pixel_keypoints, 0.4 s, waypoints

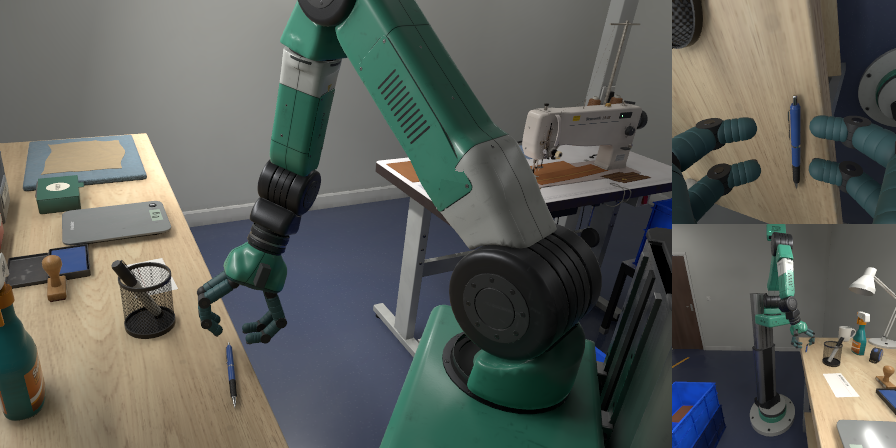R -164 172 840, -38 91 14, 88 31 36, 36, tips 18 -26 130, 18 26 131, -18 27 130, -18 -26 130. Camera 572, 5 -90 -44

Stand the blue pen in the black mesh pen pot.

R405584486381685517408686508t500506500i500491500m500491500r500509500
